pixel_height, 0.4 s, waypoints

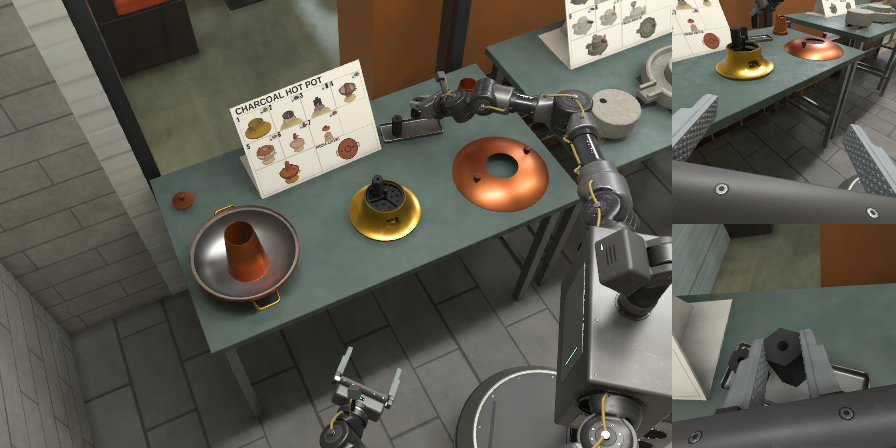R 192 1493 1449, -50 56 66, 80 0 61, 28. L 22 1417 558, 34 20 92, 91 18 -38, 110. Base. Camera 1623, -4 83 55, 100 4 0

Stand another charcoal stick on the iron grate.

R411126176501457500472 L372363207 B500500500
